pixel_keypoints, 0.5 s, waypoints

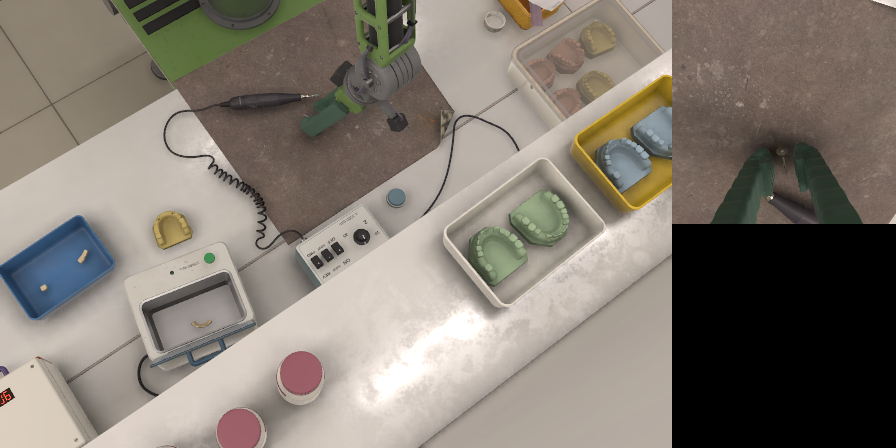R -32 -204 1461, -35 11 93, -54 79 -29, 22. Camera 1356, 6 -31 -95

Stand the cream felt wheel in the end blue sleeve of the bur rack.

R504318505487333504478351506
